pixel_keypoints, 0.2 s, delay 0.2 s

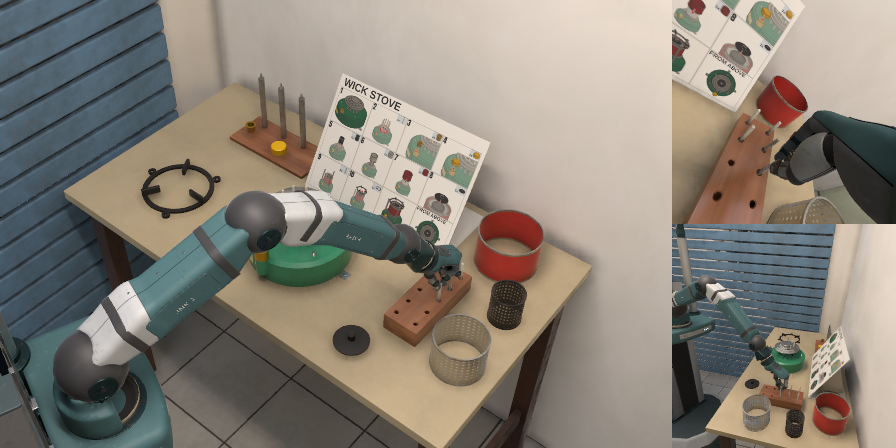R 221 124 1764, 6 69 72, 85 -41 33, 0, tips 15 38 124, 17 55 126, 6 43 71. Base. Camera 1427, 0 -71 -70

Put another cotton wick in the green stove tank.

R598493481591557481602549482t501508498i501494497m500500496
